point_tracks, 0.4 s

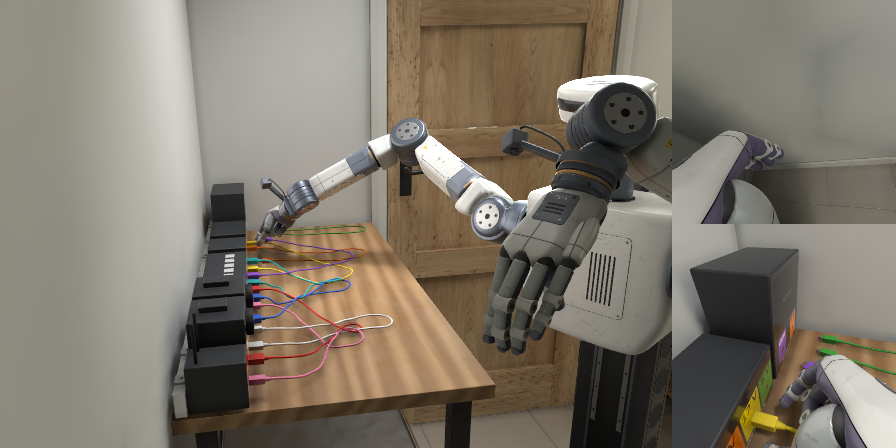R -225 47 1627, -57 81 17, -13 -29 95, 23, tips 15 21 124, 15 73 125, 7 44 65, -10 42 58, -22 41 53. L 205 99 601, 3 96 29, 77 -20 61, 96, tips 15 12 123, 21 -106 124, 4 -106 125, -13 -107 122, -28 -104 102. Base. Camera 551, -2 -96 -29
0: (280.4, 205.6, 1.607)
1: (257.5, 241.5, 1.607)
2: (257.5, 236.9, 1.648)
3: (0.015, 0.021, 0.124)
4: (0.015, 0.073, 0.125)
5: (0.007, 0.044, 0.065)
6: (-0.010, 0.042, 0.058)
7: (-0.022, 0.041, 0.053)
10: (535.7, 207.3, 0.566)
11: (555.6, 300.0, 0.636)
12: (494.7, 333.1, 0.566)
13: (0.015, 0.012, 0.123)
14: (0.021, -0.106, 0.124)
15: (0.004, -0.106, 0.125)
16: (-0.013, -0.107, 0.122)
17: (-0.028, -0.104, 0.102)
base: (0.000, 0.000, 0.000)

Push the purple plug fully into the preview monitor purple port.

0: (289.4, 191.8, 1.613)
1: (266.1, 227.2, 1.618)
2: (267.8, 222.6, 1.662)
3: (0.015, 0.019, 0.125)
4: (0.015, 0.075, 0.125)
5: (0.007, 0.043, 0.074)
6: (-0.010, 0.041, 0.064)
7: (-0.021, 0.040, 0.059)
10: (536.3, 207.2, 0.566)
11: (556.1, 299.9, 0.636)
12: (495.2, 333.0, 0.565)
